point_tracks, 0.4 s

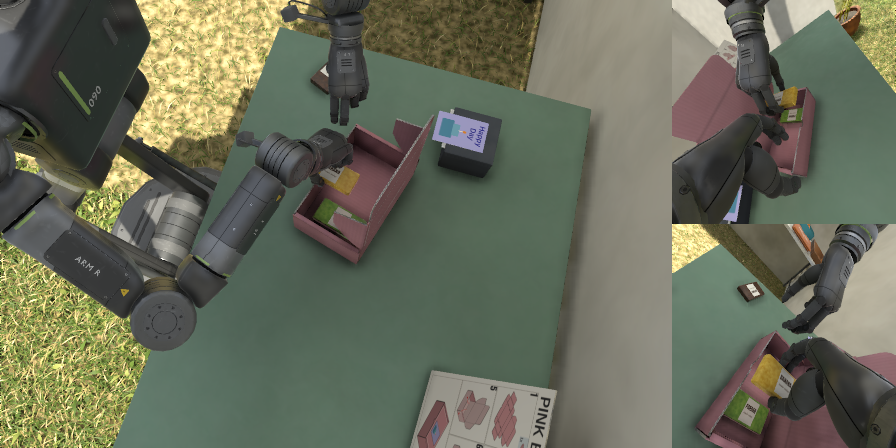R -15 -110 1087, 15 43 89, 49 -82 31, 45, tips 15 15 125, 24 76 125, 6 76 126, -10 42 59, -21 41 53. L 3 -248 1125, -3 33 94, -7 -94 32, 58, tips 14 -10 124, 24 -83 125, 7 -83 125, -10 -40 66, -21 -39 59. Base. Camera 1153, 3 -33 -94
0: (316.3, 132.7, 0.980)
1: (319.2, 180.5, 1.077)
2: (335.5, 154.5, 1.097)
3: (0.015, 0.015, 0.125)
4: (0.024, 0.076, 0.125)
5: (0.006, 0.076, 0.126)
6: (-0.010, 0.042, 0.059)
7: (-0.021, 0.041, 0.053)
10: (338.8, 67.0, 1.012)
11: (335.1, 85.4, 1.138)
12: (337.9, 118.6, 1.112)
13: (0.014, -0.010, 0.124)
14: (0.024, -0.083, 0.125)
15: (0.007, -0.083, 0.125)
16: (-0.010, -0.040, 0.066)
17: (-0.021, -0.039, 0.059)
base: (0.000, 0.000, 0.000)

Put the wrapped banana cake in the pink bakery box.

0: (349.4, 138.8, 1.030)
1: (350.5, 181.2, 1.129)
2: (363.3, 162.3, 1.144)
3: (0.015, 0.020, 0.124)
4: (0.024, 0.073, 0.124)
5: (0.006, 0.074, 0.125)
6: (-0.010, 0.041, 0.059)
10: (338.7, 67.0, 1.012)
11: (335.1, 85.3, 1.138)
12: (338.0, 118.7, 1.112)
13: (0.015, -0.011, 0.124)
14: (0.023, -0.084, 0.125)
